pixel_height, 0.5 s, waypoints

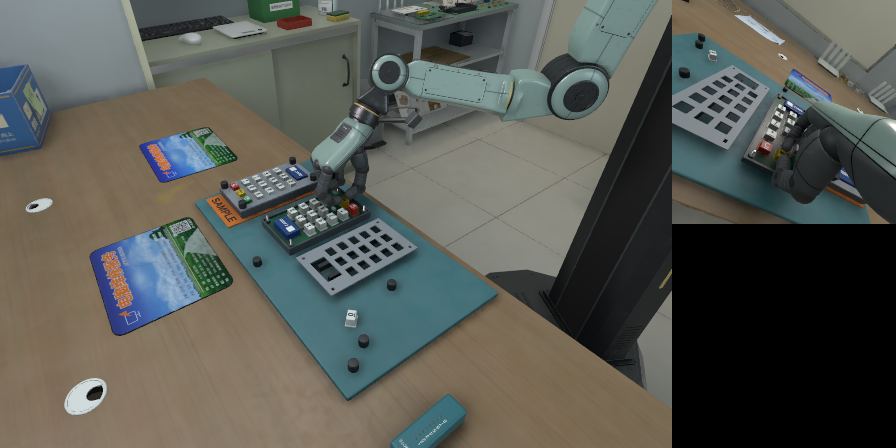R 1 492 694, 2 100 -6, -86 -1 -52, 2, tips 23 40 127, 24 68 130, 8 54 77, -13 50 68. Base. Camera 522, -2 62 78, 100 2 0

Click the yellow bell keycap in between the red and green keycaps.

R341199035500500499503t500498500i500502500m500500500r500500500 B500500500
